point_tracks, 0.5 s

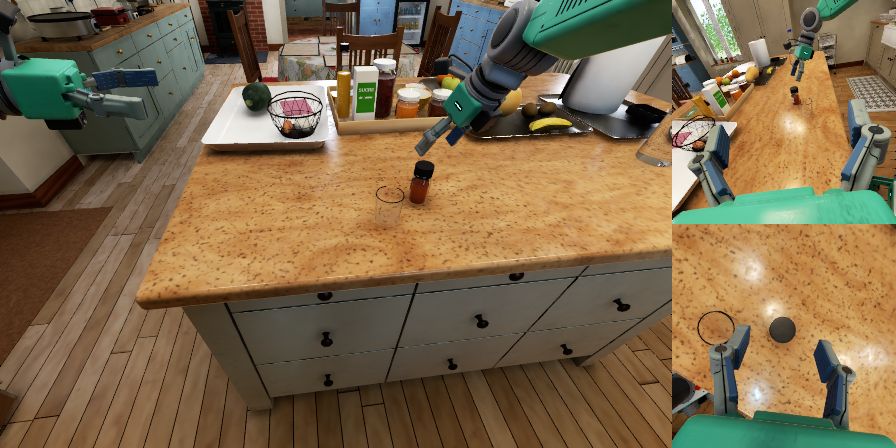R 202 -160 572, -24 39 89, 86 -34 39, 72. L -252 -181 393, 93 -12 33, 33 63 -70, 116. Camera 422, 0 -74 -68
0: (477.2, 95.7, 0.466)
1: (418.9, 148.6, 0.555)
2: (452.3, 137.7, 0.590)
10: (38.7, 87.3, 0.352)
11: (144.4, 107.8, 0.345)
12: (156.1, 76.6, 0.440)

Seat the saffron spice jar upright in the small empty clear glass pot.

0: (474.6, 99.5, 0.472)
1: (417.8, 151.4, 0.562)
2: (451.3, 140.4, 0.597)
10: (38.7, 87.0, 0.352)
11: (144.7, 107.7, 0.344)
12: (156.3, 76.4, 0.439)
